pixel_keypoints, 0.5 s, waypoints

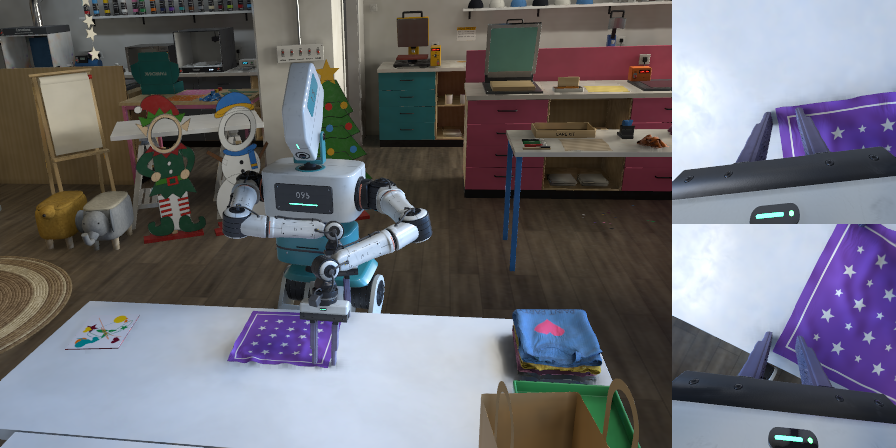R 10 279 1938, 7 100 5, -99 7 -15, 41. L -32 371 1705, -1 98 19, -99 -5 16, 41. Base. Camera 1725, -4 -93 -35

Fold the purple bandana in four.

R500576500510631500494634501 L487640501478701500496702501 B500500500
